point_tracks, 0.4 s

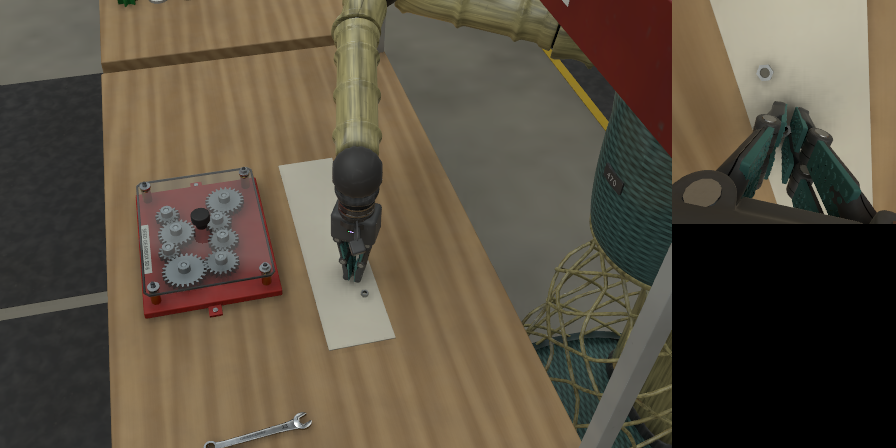R 36 78 1433, 0 71 70, -96 -20 20, 8. Base. Camera 1090, 0 -71 -71
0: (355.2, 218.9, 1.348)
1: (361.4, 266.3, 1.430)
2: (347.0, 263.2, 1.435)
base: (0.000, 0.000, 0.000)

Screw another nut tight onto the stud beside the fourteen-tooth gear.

0: (353.2, 203.4, 1.324)
1: (359.0, 252.3, 1.406)
2: (345.6, 249.6, 1.411)
